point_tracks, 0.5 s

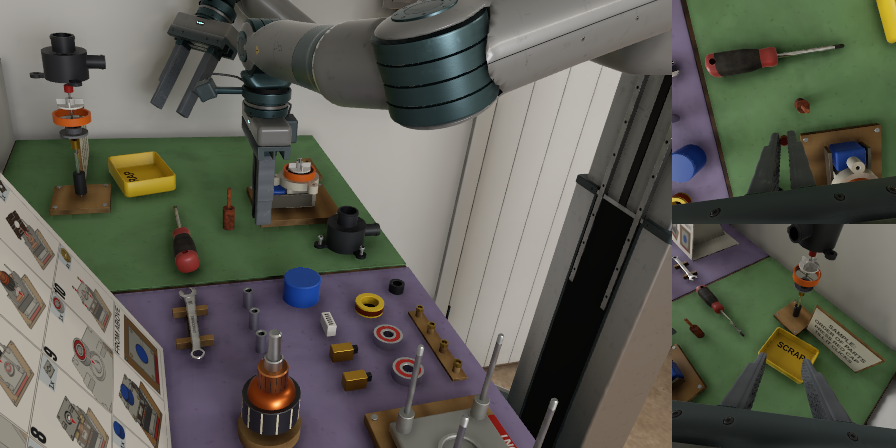R -294 -213 1053, -41 91 -10, -84 -33 43, 54. L -117 -17 925, -10 87 48, -30 -49 82, 12. Base. Camera 484, 10 -87 -48
0: (199.4, 44.9, 1.065)
1: (185.5, 108.9, 1.037)
2: (156.0, 98.9, 1.069)
10: (263.6, 140.7, 0.868)
11: (258.4, 207.6, 0.938)
12: (262.5, 217.2, 0.912)
base: (0.000, 0.000, 0.000)

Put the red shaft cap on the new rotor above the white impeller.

0: (199.4, 44.9, 1.065)
1: (185.6, 108.9, 1.038)
2: (156.0, 98.9, 1.069)
10: (296.0, 72.8, 0.904)
11: (289.7, 143.6, 0.970)
12: (292.7, 148.2, 0.953)
